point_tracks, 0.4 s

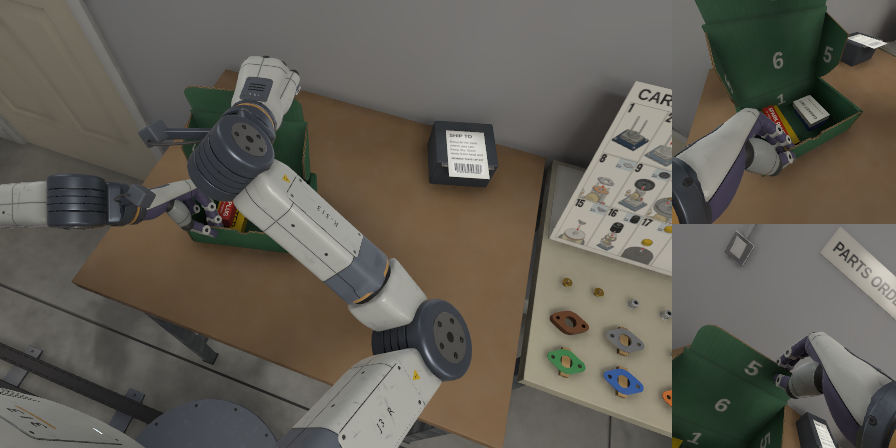R -101 -189 632, 7 -8 99, 13 -99 -8, 0, tips 17 40 124, 26 52 125, 9 52 125, -10 41 57, -22 41 52. L -219 5 743, 48 61 63, -29 79 -54, 0, tips 17 -38 124, 23 -50 125, 5 -49 123, -10 -43 55, -23 -41 50. Camera 1513, 1 -49 -87
0: (246.4, 76.6, 0.512)
1: (267.7, 105.0, 0.632)
2: (269.2, 91.6, 0.631)
3: (0.017, 0.040, 0.124)
4: (0.026, 0.052, 0.125)
5: (0.009, 0.052, 0.125)
6: (-0.010, 0.041, 0.057)
7: (-0.022, 0.041, 0.052)
10: (162.2, 180.7, 0.667)
11: (209.5, 230.6, 0.737)
12: (214.6, 221.7, 0.748)
13: (0.017, -0.038, 0.124)
14: (0.023, -0.050, 0.125)
15: (0.005, -0.049, 0.123)
16: (-0.010, -0.043, 0.055)
17: (-0.023, -0.041, 0.050)

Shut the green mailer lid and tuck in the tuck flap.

0: (241.8, 123.2, 0.519)
1: (266.2, 117.3, 0.634)
2: (266.6, 103.8, 0.626)
3: (0.019, 0.071, 0.109)
4: (0.019, 0.036, 0.118)
5: (0.005, 0.038, 0.117)
6: (-0.010, 0.043, 0.056)
7: (-0.022, 0.042, 0.051)
10: (165.8, 185.4, 0.679)
11: (211.9, 235.1, 0.746)
12: (217.0, 226.4, 0.757)
13: (0.019, -0.070, 0.109)
14: (0.019, -0.036, 0.118)
15: (0.004, -0.037, 0.116)
16: (-0.010, -0.044, 0.055)
17: (-0.022, -0.041, 0.051)
